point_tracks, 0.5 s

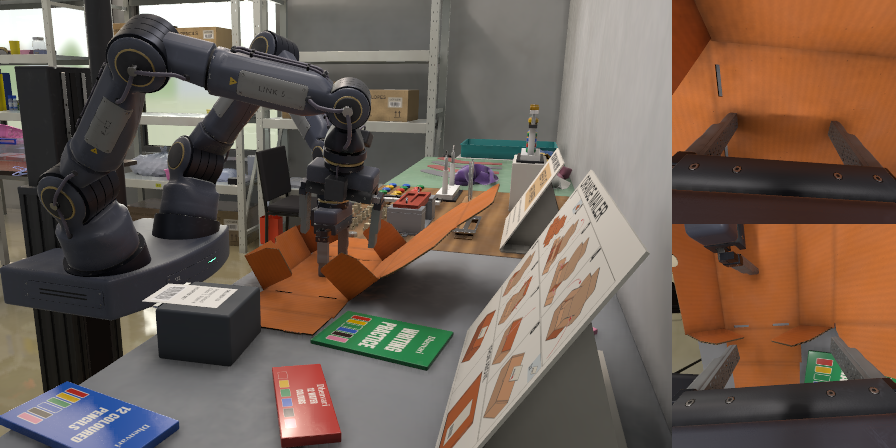R 4 14 975, -7 89 46, 95 20 -25, 110. L -5 80 1193, 0 97 24, -32 22 -92, 110. Base. Camera 1195, 1 -97 -24
0: (342.7, 165.6, 0.920)
1: (302.0, 223.5, 0.992)
2: (374.2, 239.3, 0.959)
10: (332.8, 205.1, 1.165)
11: (322.0, 270.7, 1.134)
12: (342.4, 253.0, 1.253)
base: (0.000, 0.000, 0.000)

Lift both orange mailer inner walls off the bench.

0: (289.8, 163.2, 0.852)
1: (274.6, 238.6, 0.891)
2: (307.0, 242.2, 0.875)
10: (337.0, 204.7, 1.173)
11: (326.4, 269.9, 1.142)
12: (346.3, 252.1, 1.261)
